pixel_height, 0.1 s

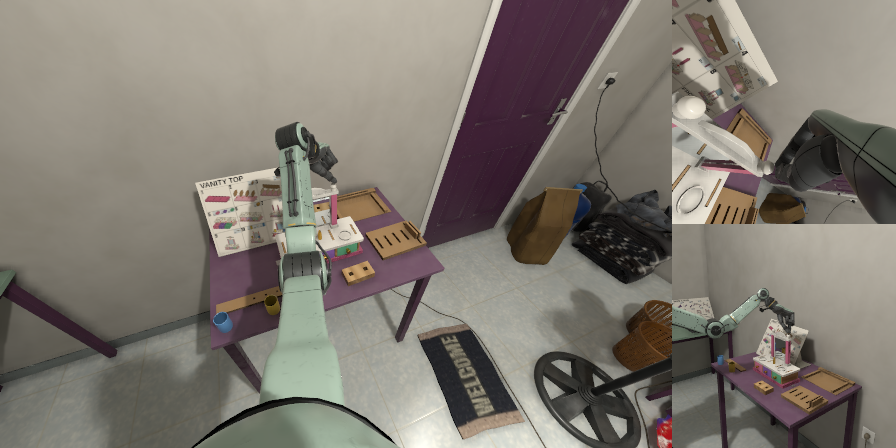R -13 491 747, 55 83 5, -11 1 99, 0, tips 18 50 148, 23 61 150, 8 54 76, -13 52 68. Base. Head -23 43. Camera 805, 0 69 73, 100 0 0

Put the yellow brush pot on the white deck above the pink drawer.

R331177319500500500500t505529487i506470485m500500500r500499500 E500500
